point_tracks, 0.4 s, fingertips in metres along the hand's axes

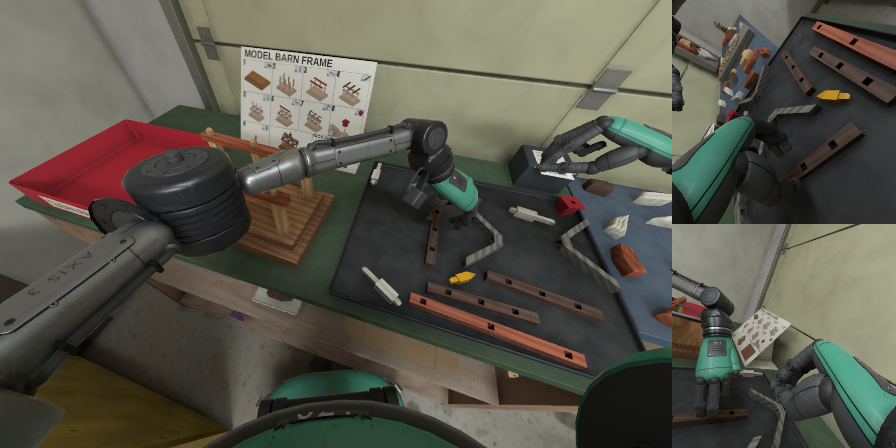R 382 -108 406, -59 28 75, -46 -89 -3, 0, tips 16 43 121, 24 48 125, 6 47 123, -10 43 57, -22 41 52. L 238 -12 506, 6 44 89, -94 -29 20, 36, tips 15 -21 125, 24 -73 125, 6 -72 126, -10 -41 66, -22 -39 59. Base. Camera 446, 1 -62 -78
0: (657.3, 122.2, 0.315)
1: (548.6, 168.4, 0.406)
2: (543.8, 158.6, 0.405)
3 thumb: (0.016, 0.043, 0.121)
4 index: (0.024, 0.048, 0.125)
5 middle: (0.006, 0.047, 0.123)
6 ring: (-0.010, 0.043, 0.057)
7 little: (-0.022, 0.041, 0.052)
10: (465.0, 186.3, 0.399)
11: (427.7, 214.2, 0.512)
12: (453.5, 221.3, 0.500)
13 thumb: (0.015, -0.021, 0.125)
14 index: (0.024, -0.073, 0.125)
15 middle: (0.006, -0.072, 0.126)
16 ring: (-0.010, -0.041, 0.066)
17 little: (-0.022, -0.039, 0.059)
base: (0.000, 0.000, 0.000)

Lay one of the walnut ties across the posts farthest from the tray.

0: (657.2, 122.2, 0.315)
1: (548.5, 168.5, 0.406)
2: (543.7, 158.6, 0.405)
3 thumb: (0.016, 0.036, 0.123)
4 index: (0.024, 0.050, 0.126)
5 middle: (0.005, 0.050, 0.125)
6 ring: (-0.010, 0.042, 0.058)
7 little: (-0.022, 0.041, 0.053)
10: (457.6, 195.7, 0.419)
11: (423.9, 221.2, 0.531)
12: (448.6, 228.0, 0.519)
13 thumb: (0.015, -0.022, 0.124)
17 little: (-0.021, -0.039, 0.059)
